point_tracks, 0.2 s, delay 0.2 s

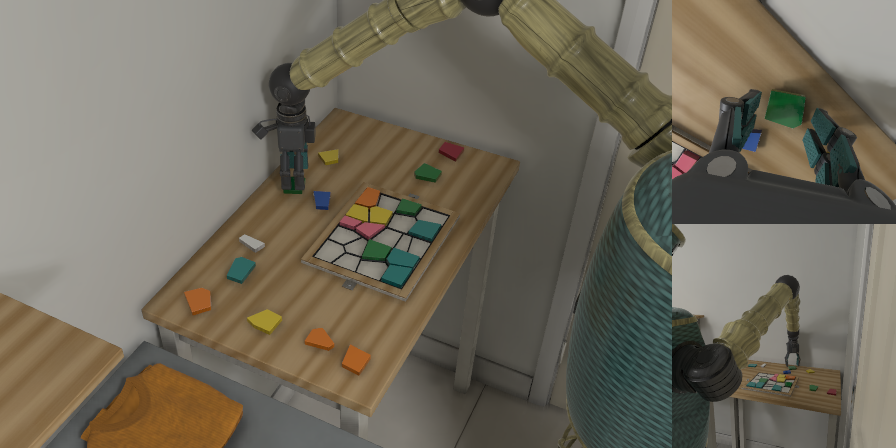R -92 -115 1842, 1 75 66, 7 -66 75, 67. Base. Camera 1173, -1 -75 -66
0: (291.3, 127.6, 1.763)
1: (291.8, 183.8, 1.810)
2: (296.0, 160.2, 1.875)
base: (0.000, 0.000, 0.000)

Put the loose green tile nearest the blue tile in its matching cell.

0: (290.6, 127.1, 1.764)
1: (290.9, 183.1, 1.811)
2: (294.7, 159.4, 1.876)
